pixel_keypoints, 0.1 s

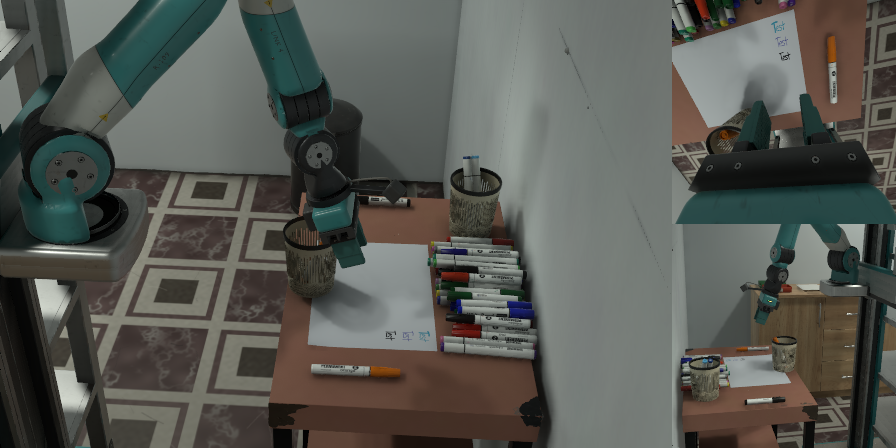R 25 39 1340, 32 80 50, -8 55 -83, 38. Camera 949, 2 -83 -56

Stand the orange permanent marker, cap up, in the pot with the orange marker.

R522468484527548490526584487
